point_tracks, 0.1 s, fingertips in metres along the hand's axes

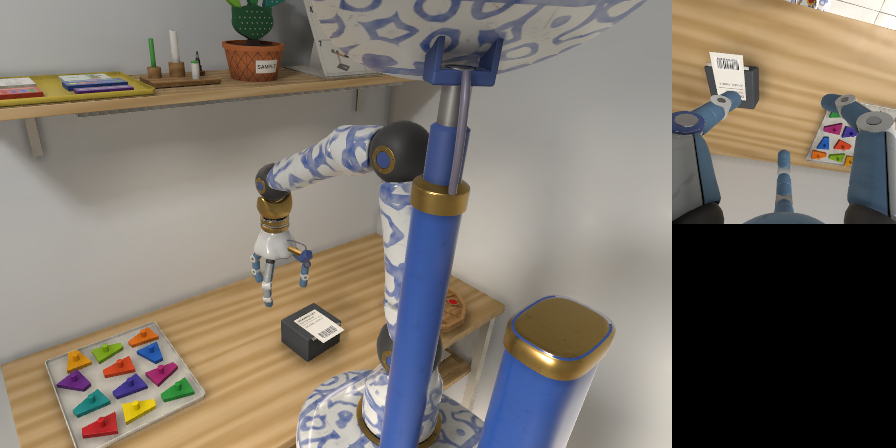R -134 140 1040, -4 89 45, -94 12 -33, 98, tips 0 -61 147, 47 28 147, -48 28 147. Base. Camera 856, 5 -89 -44
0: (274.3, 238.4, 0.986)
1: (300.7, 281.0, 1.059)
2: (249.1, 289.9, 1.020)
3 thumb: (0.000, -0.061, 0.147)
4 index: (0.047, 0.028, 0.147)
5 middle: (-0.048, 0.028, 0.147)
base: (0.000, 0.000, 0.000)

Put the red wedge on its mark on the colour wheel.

0: (247.8, 255.6, 0.972)
1: (272.5, 300.3, 1.036)
2: (226.6, 304.5, 1.015)
3 thumb: (0.000, -0.053, 0.147)
4 index: (0.037, 0.022, 0.147)
5 middle: (-0.038, 0.022, 0.147)
